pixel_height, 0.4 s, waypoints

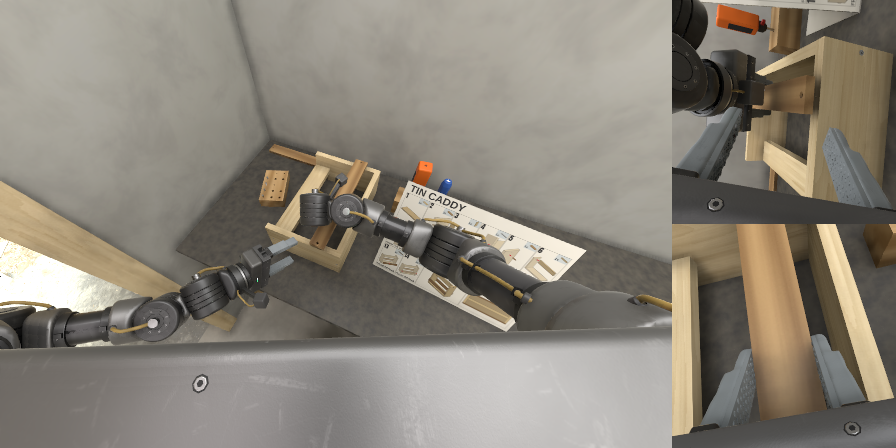R 8 625 458, 27 74 61, 91 0 -41, 44. L -118 570 268, 70 34 62, -25 94 -23, 67. Base. Camera 765, 0 85 53, 100 0 0

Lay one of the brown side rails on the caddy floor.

R337204135500500500490 L289251194
